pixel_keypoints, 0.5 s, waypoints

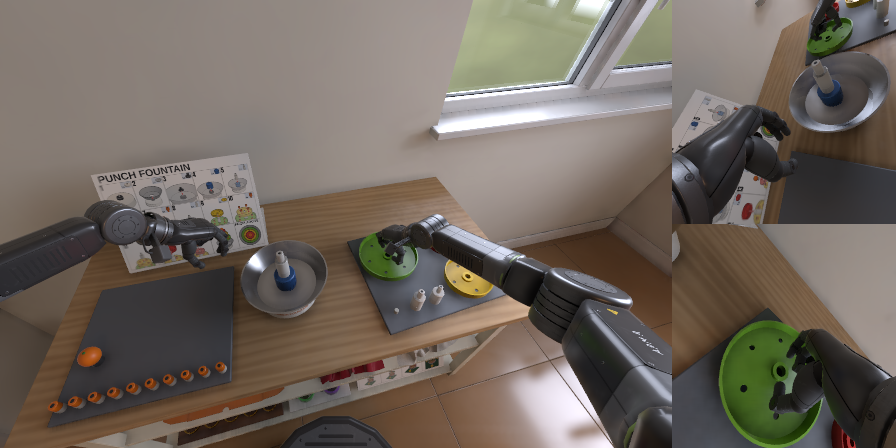R 164 95 854, 1 70 72, -49 -62 61, 26, tips 17 18 106, 16 75 107, 6 43 74, -10 40 66, -21 39 59. L -306 81 663, 0 69 72, -65 55 -53, 38, tips 15 -20 124, 24 -73 125, 6 -73 125, -10 -41 66, -22 -39 60. Base. Head 0 46. Camera 1458, 0 -69 -72

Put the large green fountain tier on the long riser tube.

R555511515553554519546542511t500505500i501491500m500500500r500499501l500500501 L356497500363560497387536502t500501500i500500500m500500500r500500500l500500500 B500500500
